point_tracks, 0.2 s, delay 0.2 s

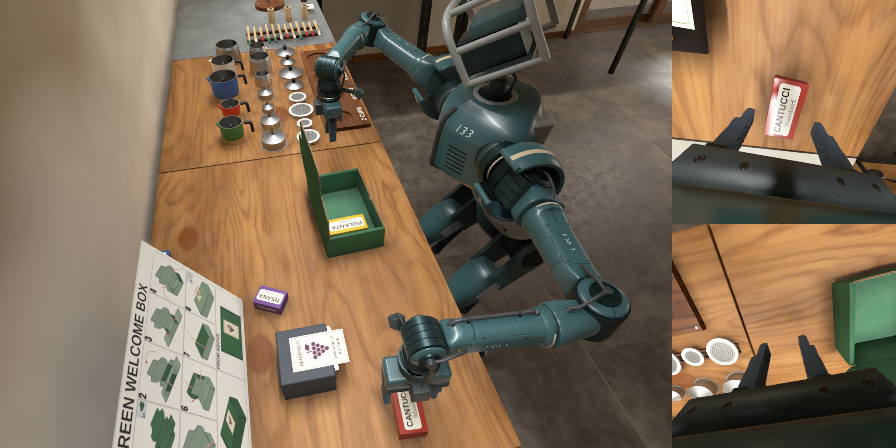R -16 -276 1318, 2 68 73, 24 71 -66, 40. L 140 322 825, 2 68 73, 99 -9 6, 79. Base. Camera 1685, -2 -68 -73
0: (328.6, 96.6, 1.230)
1: (327.5, 126.4, 1.338)
2: (332.1, 137.7, 1.298)
10: (416.0, 364.7, 0.737)
11: (434.6, 389.9, 0.827)
12: (383.0, 395.9, 0.822)
base: (0.000, 0.000, 0.000)

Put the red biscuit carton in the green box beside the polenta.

10: (414.6, 371.7, 0.754)
11: (433.1, 395.9, 0.845)
12: (382.4, 401.3, 0.840)
